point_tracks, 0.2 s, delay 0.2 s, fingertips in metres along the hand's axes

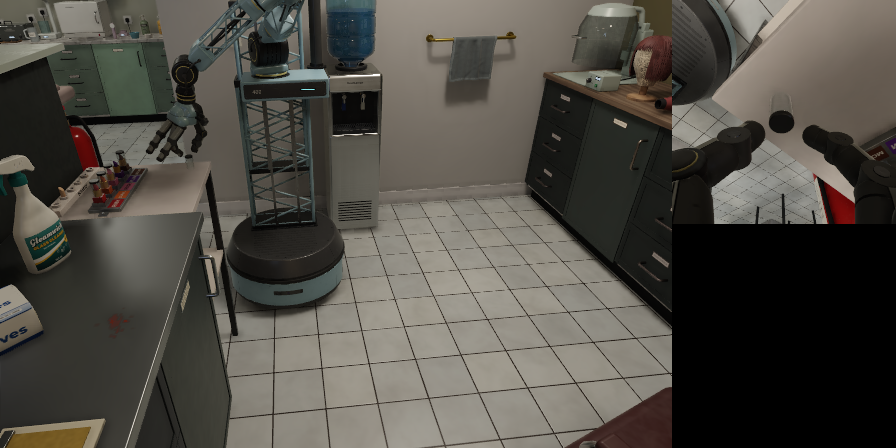R -526 -266 1587, -17 80 57, -63 36 -69, 35, tips 0 -30 176, 30 124 157, 0 28 178, -30 125 157. Base. Camera 1486, -2 -87 -50
0: (185.6, 115.8, 1.518)
1: (192.8, 145.9, 1.606)
2: (179.4, 149.6, 1.568)
3 thumb: (0.000, -0.030, 0.176)
4 index: (0.030, 0.124, 0.157)
5 middle: (0.000, 0.028, 0.178)
6 ring: (-0.030, 0.125, 0.157)
base: (0.000, 0.000, 0.000)

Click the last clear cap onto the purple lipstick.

0: (186.0, 116.2, 1.520)
1: (193.4, 146.2, 1.607)
2: (180.1, 150.0, 1.569)
4 index: (0.030, 0.125, 0.156)
6 ring: (-0.030, 0.125, 0.156)
